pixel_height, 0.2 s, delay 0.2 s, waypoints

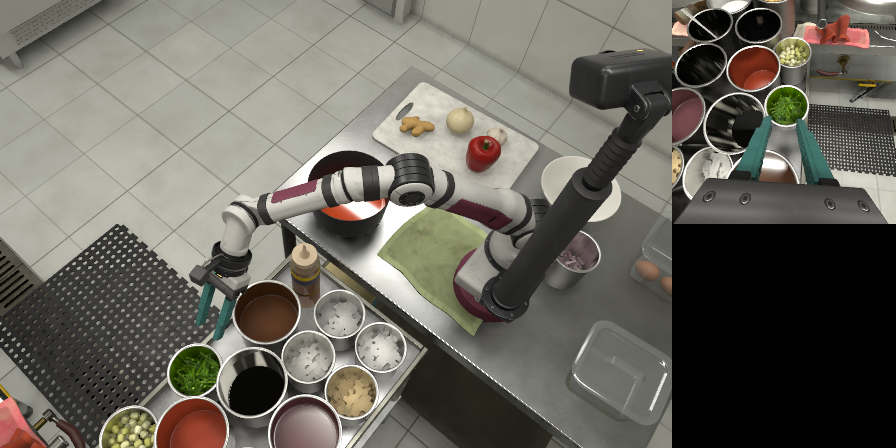R -210 985 348, -31 80 -51, -77 10 63, 36. Camera 1156, 2 86 50, 100 -3 0

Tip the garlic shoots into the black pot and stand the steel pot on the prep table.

R193335128487531498500
